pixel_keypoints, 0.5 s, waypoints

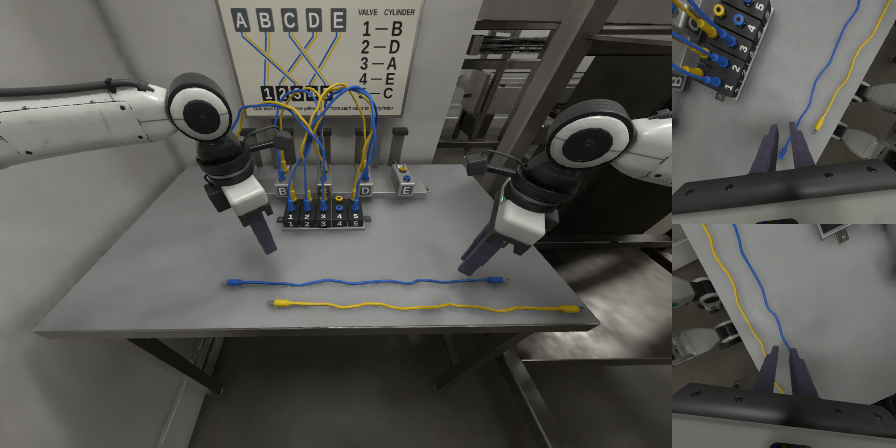R 259 76 438, -7 68 73, 54 -59 60, 21. L -141 37 454, 7 67 74, 56 58 -59, 21. Base. Head 0 43. Camera 439, 0 -73 -68

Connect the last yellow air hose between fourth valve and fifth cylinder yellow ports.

R730532475714608445702579459 L468516460454593431454566446 B500500500
